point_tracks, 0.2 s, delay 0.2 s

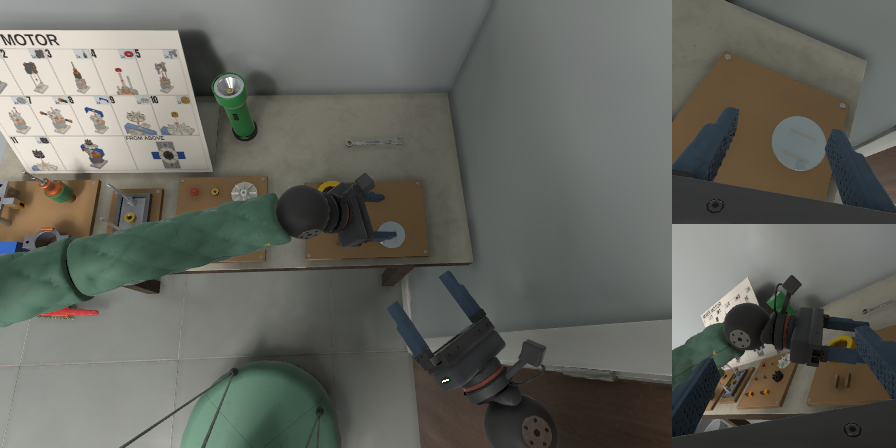R 131 105 551, -52 -79 32, 77 -28 57, 110. L 96 -15 748, 72 2 69, 25 92 -29, 72. Camera 789, 2 -31 -95
0: (475.2, 367.3, 0.512)
1: (393.3, 312.0, 0.514)
2: (449.1, 277.7, 0.588)
10: (340.2, 213.3, 0.665)
11: (389.1, 236.8, 0.735)
12: (375.9, 195.4, 0.762)

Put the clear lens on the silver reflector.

0: (474.9, 367.0, 0.512)
1: (393.1, 311.8, 0.514)
2: (449.0, 277.5, 0.588)
10: (350.8, 225.5, 0.694)
11: (396.7, 250.4, 0.760)
12: (386.8, 209.3, 0.788)
